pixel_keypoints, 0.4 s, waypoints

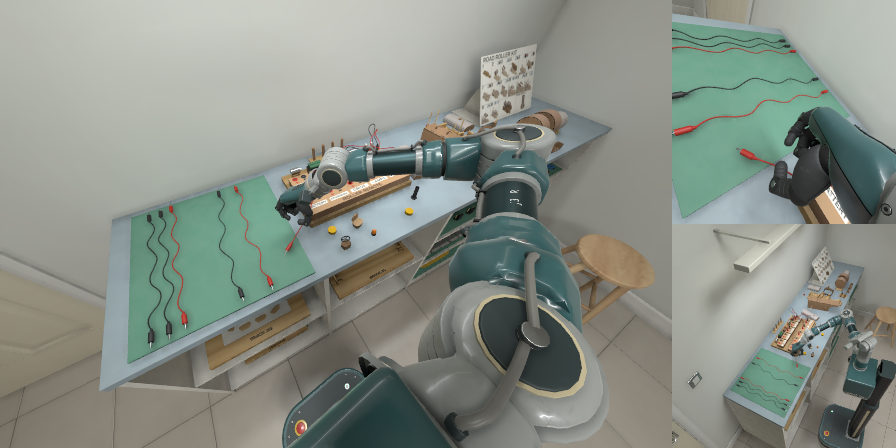R -118 -4 644, -8 75 66, -91 -33 26, 12, tips 17 28 106, 17 67 108, 6 44 74, -10 40 66, -21 39 60. Base. Head -36 52. Camera 1397, 0 -62 -79

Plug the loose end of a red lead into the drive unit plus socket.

R459467587463522555451516558t500500500i500500500m500500500r500500500l500500500 B500500500 E500500
